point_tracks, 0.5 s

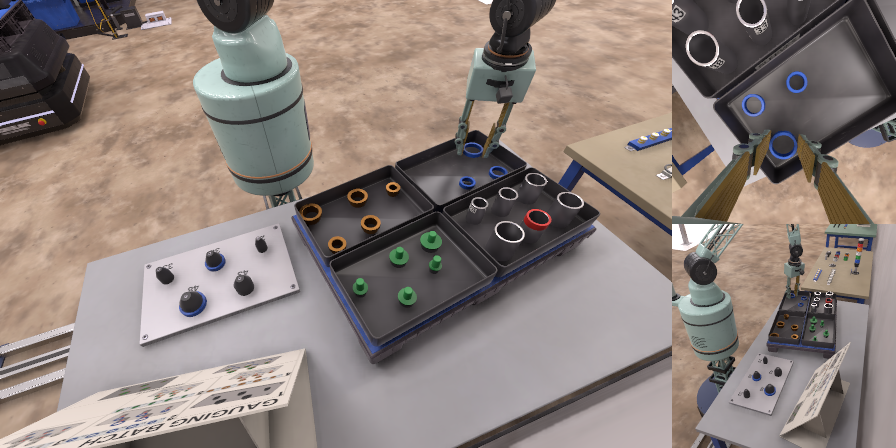R 376 -212 852, 10 56 82, -96 -16 23, 52. Base. Camera 666, -7 -64 -77
0: (486.6, 106.6, 0.753)
1: (487.9, 146.3, 0.844)
2: (459.6, 143.5, 0.860)
base: (0.000, 0.000, 0.000)

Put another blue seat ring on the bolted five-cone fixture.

0: (472.8, 90.1, 0.684)
1: (473.1, 134.5, 0.777)
2: (446.6, 132.7, 0.789)
